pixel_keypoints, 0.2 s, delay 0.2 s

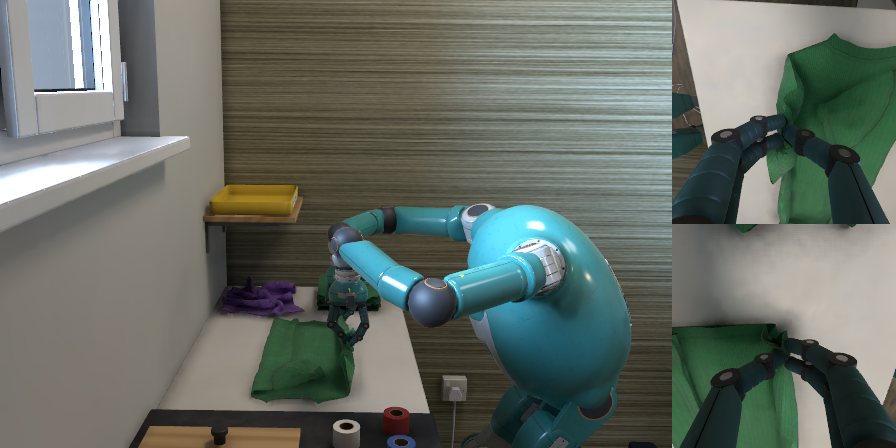R 20 259 1912, 4 98 20, 100 -3 -1, 0, tips 0 -6 144, 12 8 146, -12 7 146. L 31 271 1557, 2 98 22, -100 2 1, 0, tips 0 7 143, 12 -7 145, -12 -7 145. Base. Camera 702, 1 -98 -21

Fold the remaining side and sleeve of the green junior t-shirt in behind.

R499572500500631500506630500t500509496i500492497m500493497 L493595500492668500500666500t500493497i500506498m500505498 B500500500
